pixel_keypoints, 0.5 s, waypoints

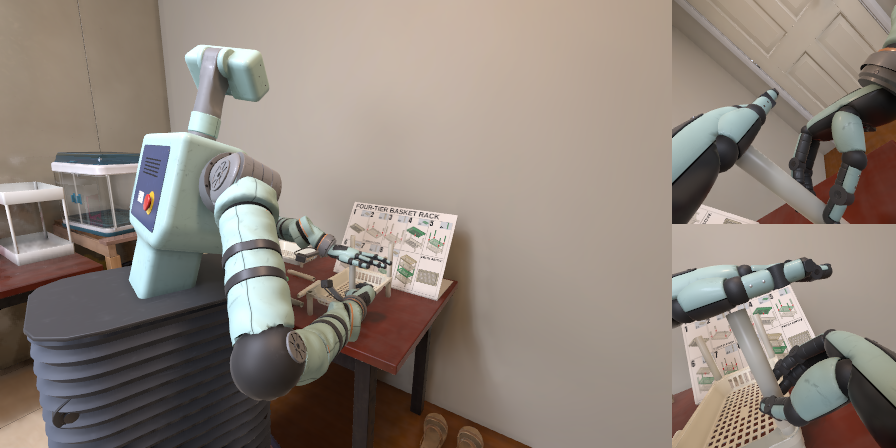R 49 178 872, -29 8 95, 92 -26 30, 12, tips 13 23 105, 20 50 105, 5 47 106. L 65 148 854, 43 90 6, -84 37 39, 24, tips 47 -87 62, 22 -118 84, 3 -129 86. Base. Camera 1109, 2 -97 -24

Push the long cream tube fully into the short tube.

R536607500515600502520596498t502516495i498493498m499492496 L504525503t501500500i500498497m500500500 B500500500
